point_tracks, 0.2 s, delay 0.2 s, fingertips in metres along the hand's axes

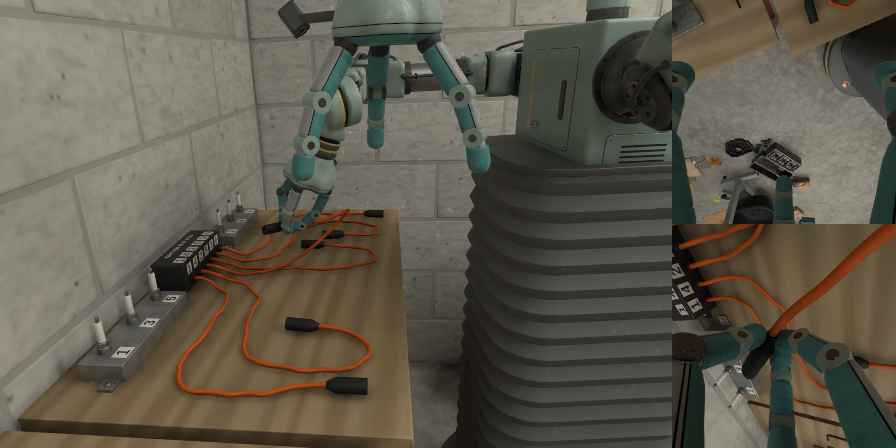R -83 6 832, -35 86 37, 59 51 -63, 7, tips 0 -24 144, 4 -4 145, -4 -1 147. L 44 -65 406, 4 94 34, -2 -34 94, 142, tips 0 82 147, 71 -41 147, -71 -41 147. Base. Camera 425, -4 -94 -34
0: (311.9, 167.3, 0.787)
1: (286.4, 222.4, 0.840)
2: (294.0, 230.0, 0.823)
3 thumb: (0.000, -0.024, 0.144)
4 index: (0.004, -0.004, 0.145)
5 middle: (-0.004, -0.001, 0.147)
10: (383.2, 2.7, 0.365)
11: (374.8, 135.7, 0.482)
12: (397.2, 171.4, 0.330)
13 thumb: (0.000, 0.082, 0.147)
14 index: (0.071, -0.041, 0.147)
15 middle: (-0.071, -0.041, 0.147)
base: (0.000, 0.000, 0.000)

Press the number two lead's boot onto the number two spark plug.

0: (314.1, 163.7, 0.877)
1: (262.6, 195.4, 0.907)
2: (287.7, 215.1, 0.927)
3 thumb: (0.000, 0.006, 0.126)
4 index: (-0.037, -0.021, 0.099)
5 middle: (0.038, -0.022, 0.099)
10: (383.4, 2.7, 0.364)
11: (375.0, 135.8, 0.482)
12: (397.7, 171.8, 0.329)
